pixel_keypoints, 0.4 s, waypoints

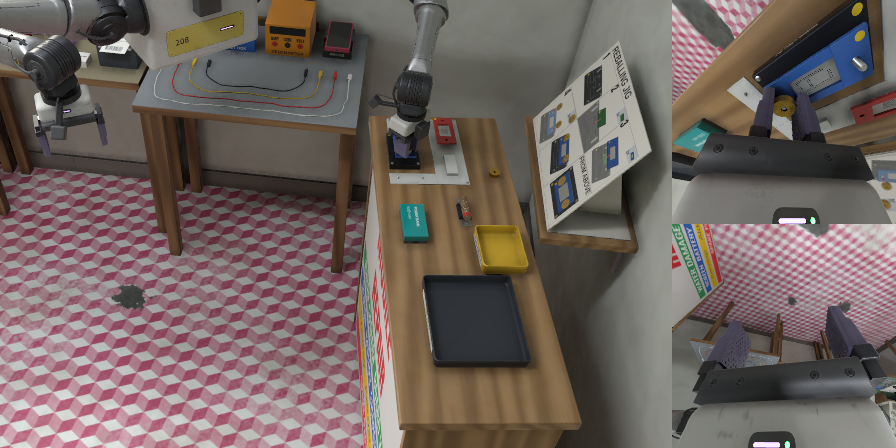R -497 -159 1479, -1 72 70, -94 24 -26, 94. L 172 -187 1900, -5 70 71, 69 -49 53, 25. Base. Camera 1262, 5 -70 -71

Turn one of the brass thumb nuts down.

R225296500 L575326500581383497557388503 B500500500
